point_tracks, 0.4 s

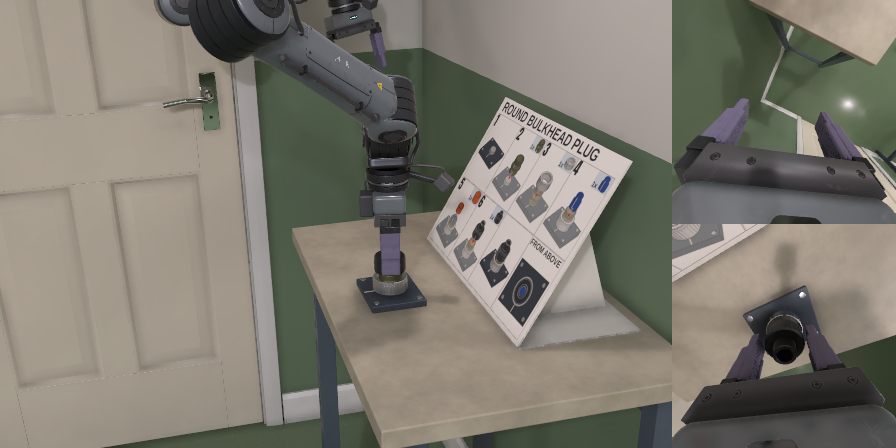R 87 56 1266, 5 93 36, -2 36 -93, 59. L 53 -336 1689, 25 93 28, -88 34 -34, 94. Base. Camera 584, -4 -93 -37
0: (387.4, 187.2, 1.223)
1: (388.1, 247.9, 1.303)
2: (390.0, 267.7, 1.229)
10: (345.8, 11.4, 1.656)
11: (336.3, 74.5, 1.670)
12: (382.1, 60.1, 1.709)
base: (0.000, 0.000, 0.000)

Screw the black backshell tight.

0: (387.4, 186.6, 1.223)
1: (368.8, 251.5, 1.290)
2: (409.0, 262.5, 1.243)
10: (345.8, 11.4, 1.656)
11: (336.3, 74.4, 1.670)
12: (382.1, 60.0, 1.709)
